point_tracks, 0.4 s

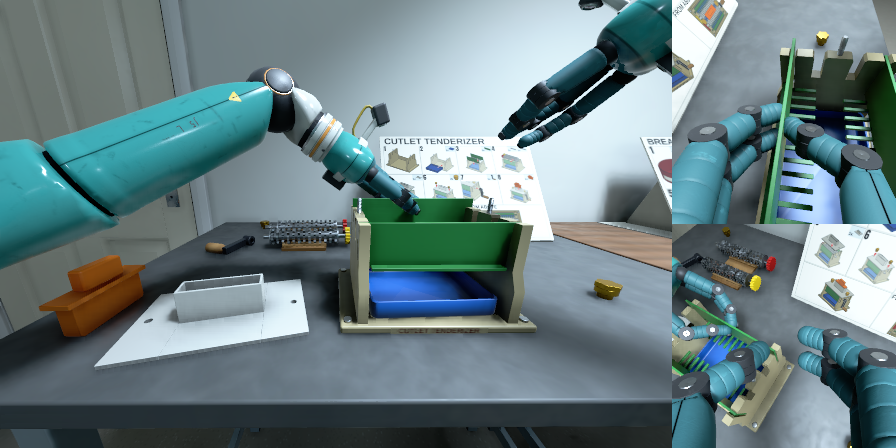R 242 -124 294, -42 47 77, 84 -13 53, 22, tips 0 -20 146, 12 19 147, -12 19 146. L 111 -27 341, 80 53 26, 10 32 -94, 0, tips 0 6 144, 12 -7 146, -12 -7 146. Base. Head -4 15. Camera 186, 0 -97 -25
0: (660.8, 22.2, 0.201)
1: (512.8, 127.2, 0.283)
2: (525.5, 130.2, 0.305)
3: (0.000, -0.020, 0.146)
4: (0.012, 0.019, 0.147)
5: (-0.012, 0.019, 0.146)
10: (345.6, 156.8, 0.309)
11: (410.8, 206.8, 0.331)
12: (405.4, 203.6, 0.350)
13: (0.000, 0.006, 0.144)
14: (0.012, -0.007, 0.146)
15: (-0.012, -0.007, 0.146)
base: (0.000, 0.000, 0.000)
head: (-0.062, 0.255)

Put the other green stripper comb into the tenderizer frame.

0: (660.7, 22.5, 0.201)
1: (512.6, 127.4, 0.283)
2: (525.6, 130.4, 0.306)
3: (0.000, -0.021, 0.145)
4: (0.012, 0.019, 0.146)
5: (-0.012, 0.018, 0.147)
10: (345.5, 168.1, 0.313)
11: (409.9, 216.8, 0.335)
12: (404.7, 213.1, 0.354)
13: (0.000, -0.026, 0.121)
14: (0.012, 0.022, 0.128)
15: (-0.012, 0.022, 0.128)
